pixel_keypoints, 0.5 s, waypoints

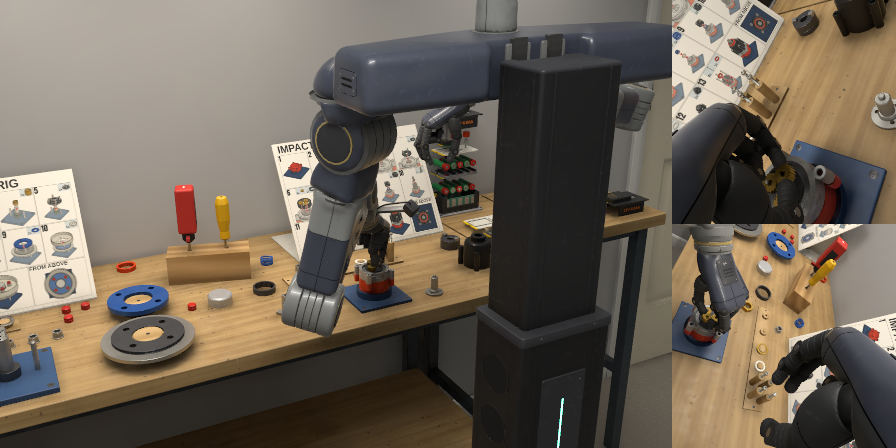R 234 -149 1692, 3 94 35, -99 7 -10, 32, tips 15 24 125, 24 70 125, 6 71 125, -10 40 66, -22 39 60. L 94 86 1635, 4 92 39, -26 39 -89, 4, tips 18 -33 106, 18 -60 108, 6 -45 64, -10 -42 57, -22 -42 52. Base. Camera 743, -2 -93 -36

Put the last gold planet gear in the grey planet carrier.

R603321500614399500590401500t500499500i501500500m500500500r499500500l500500500 L541487502541565504543560500t500497499i500504498m500500500r500500500l500500500 B500500500
